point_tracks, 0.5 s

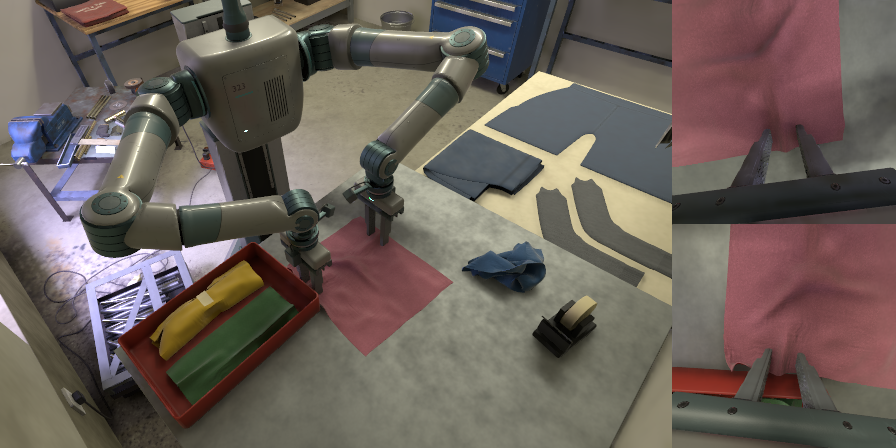R -61 149 1058, 6 68 73, 66 53 -54, 39. L 112 31 1156, 5 68 73, -66 -53 54, 39. Base. Camera 887, -5 -68 -73
0: (305.2, 252.8, 0.971)
1: (302.9, 276.3, 1.074)
2: (318.0, 290.7, 1.042)
10: (377.3, 202.7, 1.068)
11: (368.8, 228.5, 1.172)
12: (384.5, 240.4, 1.140)
base: (0.000, 0.000, 0.000)

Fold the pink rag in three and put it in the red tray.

0: (305.3, 254.0, 0.973)
1: (304.4, 278.6, 1.074)
2: (316.5, 290.1, 1.048)
10: (377.2, 203.6, 1.070)
11: (370.2, 230.4, 1.170)
12: (382.7, 240.0, 1.145)
